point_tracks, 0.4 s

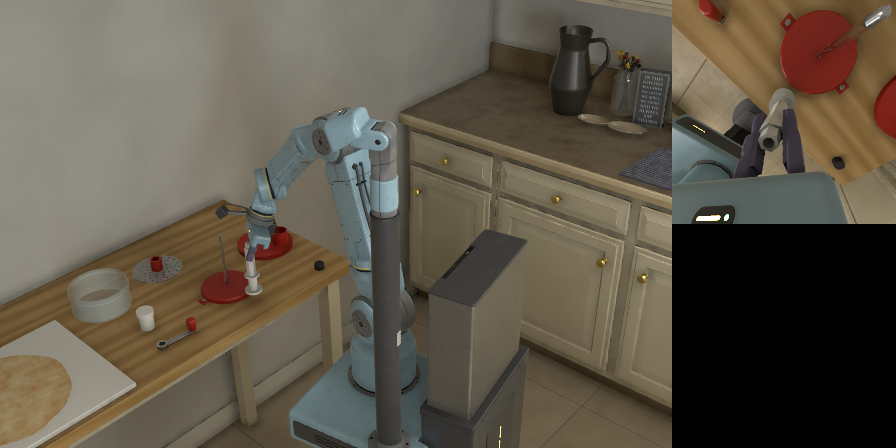R -216 68 2047, -31 86 41, -22 -48 85, 18. Base. Camera 1222, -5 -86 -50
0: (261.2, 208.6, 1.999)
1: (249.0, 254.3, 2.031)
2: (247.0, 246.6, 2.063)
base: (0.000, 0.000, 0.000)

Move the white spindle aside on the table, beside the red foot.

0: (276.2, 214.0, 2.021)
1: (262.2, 255.4, 2.069)
2: (262.5, 251.2, 2.086)
